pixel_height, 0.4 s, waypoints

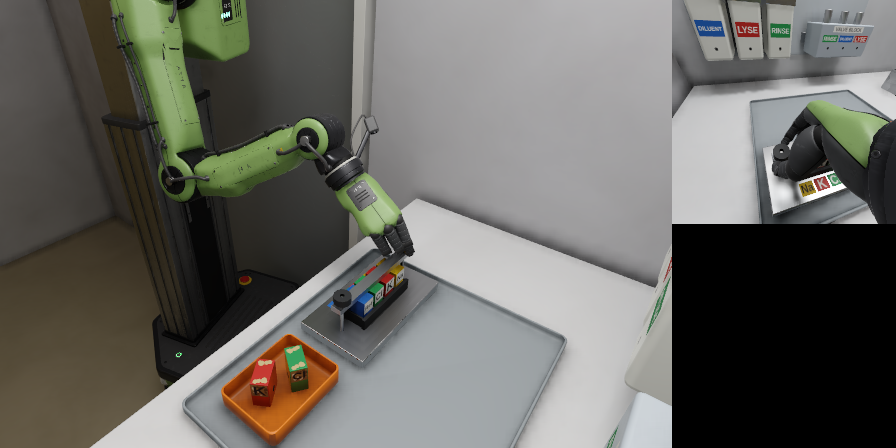R 112 444 601, 47 87 16, 32 0 -95, 15, tips 15 24 124, 15 66 125, 6 43 74, -10 41 66. Camera 537, 0 56 83, 100 0 0

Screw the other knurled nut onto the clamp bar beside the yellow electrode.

R403241094483468530503t500498501i500503500m500499500r500500499
